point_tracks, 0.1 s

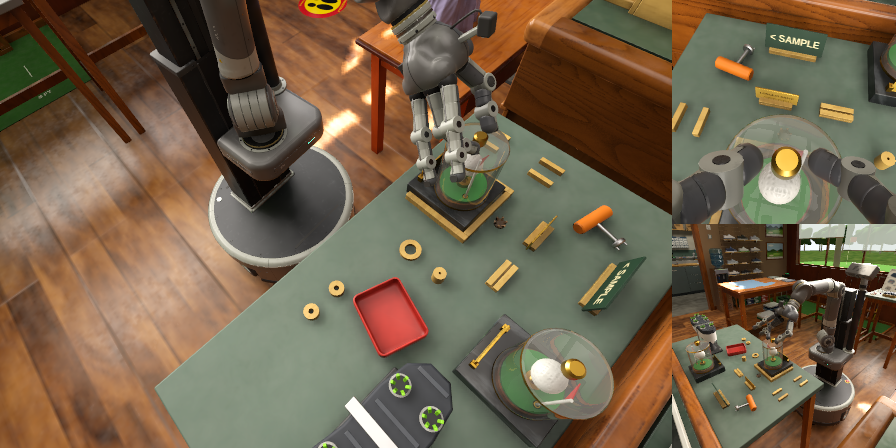R 225 -145 581, 61 73 32, -63 69 -37, 32, tips 0 -27 175, 30 111 168, 0 28 178, -30 106 171. Base. Camera 1501, -8 -47 -88
0: (438.4, 64.9, 0.542)
1: (485.5, 121.2, 0.590)
2: (469.4, 140.9, 0.571)
3: (0.000, -0.027, 0.175)
4: (0.030, 0.111, 0.168)
5: (0.000, 0.028, 0.178)
6: (-0.030, 0.106, 0.171)
base: (0.000, 0.000, 0.000)

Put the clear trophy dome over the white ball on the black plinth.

0: (438.5, 65.2, 0.542)
1: (487.1, 119.5, 0.593)
2: (467.7, 143.2, 0.570)
3: (0.000, -0.037, 0.176)
4: (0.030, 0.118, 0.163)
5: (0.000, 0.030, 0.178)
6: (-0.030, 0.120, 0.161)
